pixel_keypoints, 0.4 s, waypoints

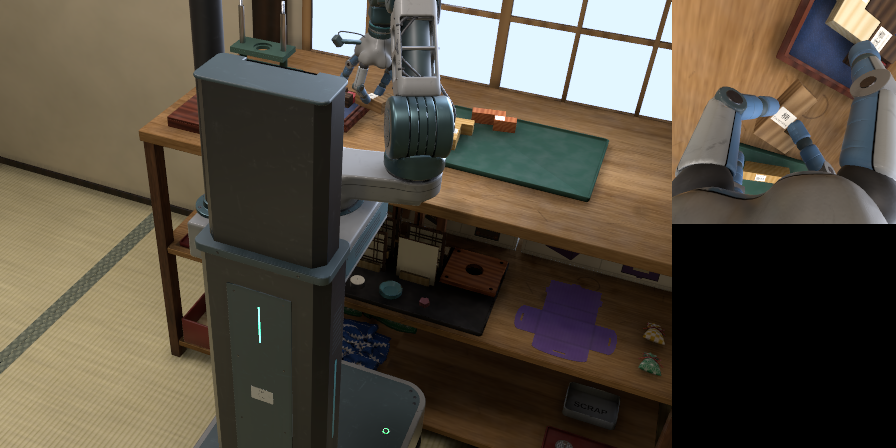R 88 -310 1884, -8 77 63, 69 -41 59, 21, tips 0 -21 156, 98 0 156, 0 19 155, -97 0 156. Base. Camera 1737, 3 -81 -59

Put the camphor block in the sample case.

R505234518498303518503297515t500513494i500500500m500480489r500500500
